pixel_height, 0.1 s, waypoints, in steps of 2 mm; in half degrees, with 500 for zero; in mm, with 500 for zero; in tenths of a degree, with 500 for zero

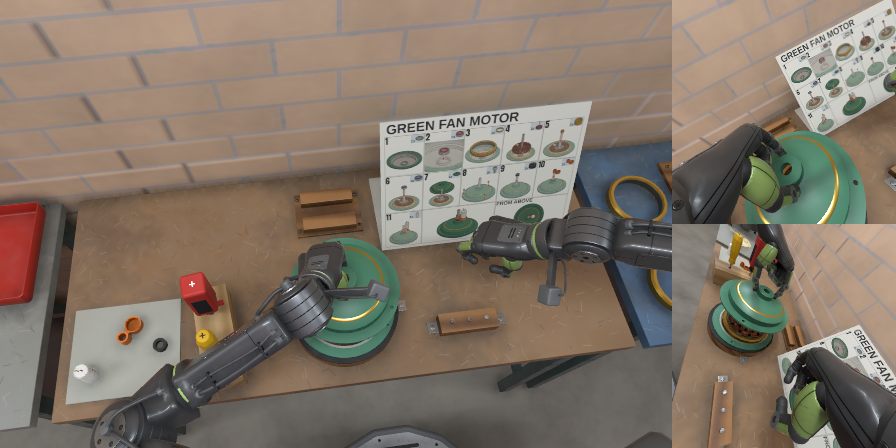R 263 833 344, 1 100 -1, -88 1 47, 10, tips 17 29 106, 18 65 108, 6 43 74, -10 40 66, -21 39 60. L 12 832 320, 26 97 4, 6 3 -100, 27, tips 15 -18 124, 15 -75 125, 6 -45 63, -10 -42 56, -22 -42 51. Base. Camera 1799, 0 89 46, 100 0 0

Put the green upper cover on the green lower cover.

R482265483500500500501t500500500i500500500m500500500r500500499l500500499 L343278481502498501485t502477495i503523494m500500500r500501501l500500500 B500500500
